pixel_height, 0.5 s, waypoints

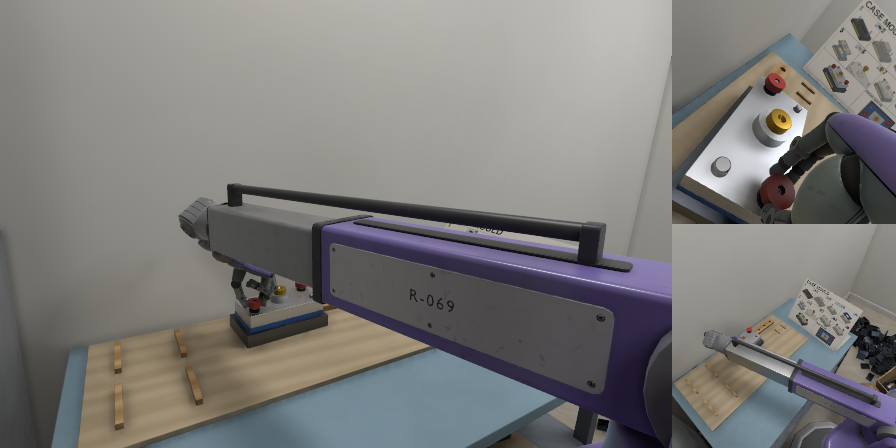R -169 365 782, -1 100 1, 87 1 49, 23, tips 14 27 122, 24 64 123, 7 66 123, -8 29 65, -17 31 57. Base. Camera 473, 1 23 97, 100 -4 0

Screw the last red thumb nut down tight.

R254299108499558499485t502519494i498491498m499487495r500500498l501500501 B500500500
